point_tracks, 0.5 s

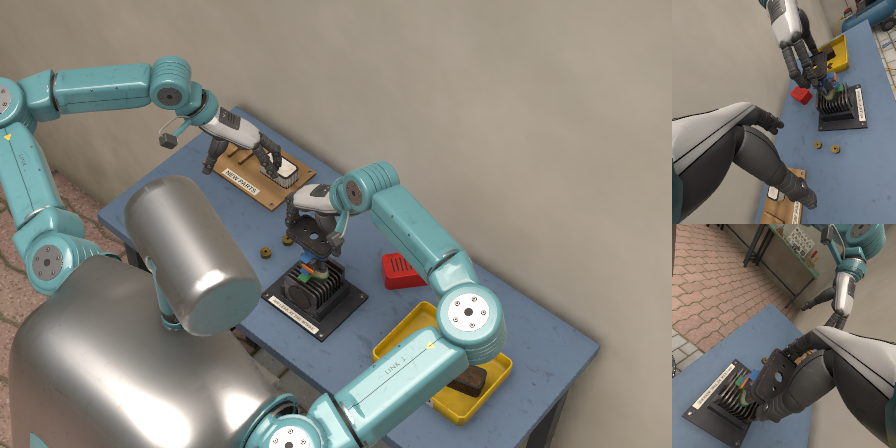R -37 18 1900, -1 62 78, -75 -52 40, 86, tips 15 -2 125, 21 99 126, 4 98 125. L -168 -96 1981, -1 62 78, -100 -2 1, 96, tips 15 13 123, 21 -106 124, 4 -106 125. Base. Camera 1680, 1 -63 -78
0: (313.0, 187.9, 1.806)
1: (336.5, 250.2, 1.879)
2: (290.0, 217.5, 1.921)
3: (0.015, -0.002, 0.125)
4: (0.021, 0.099, 0.126)
5: (0.004, 0.098, 0.125)
10: (235.6, 121.4, 1.887)
11: (207.2, 167.9, 1.982)
12: (272.7, 169.2, 1.981)
13: (0.015, 0.013, 0.123)
14: (0.021, -0.106, 0.124)
15: (0.004, -0.106, 0.125)
base: (0.000, 0.000, 0.000)

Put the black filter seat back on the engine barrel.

0: (316.6, 194.2, 1.820)
1: (333.3, 254.8, 1.895)
2: (293.5, 225.8, 1.930)
3: (0.013, 0.011, 0.126)
4: (0.021, 0.094, 0.128)
5: (0.004, 0.089, 0.125)
10: (235.7, 121.3, 1.887)
11: (207.3, 167.8, 1.982)
12: (272.8, 169.2, 1.981)
